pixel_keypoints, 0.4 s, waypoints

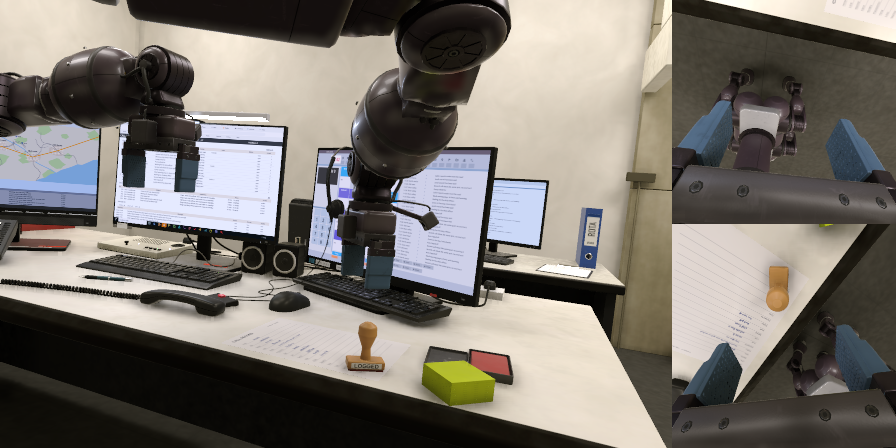R 45 81 773, -9 99 7, 33 9 -94, 94. L -284 -67 773, -8 99 8, 92 10 -38, 94. Camera 294, 8 -99 -8

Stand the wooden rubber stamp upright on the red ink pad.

R534460501 L327323499352439500297432500
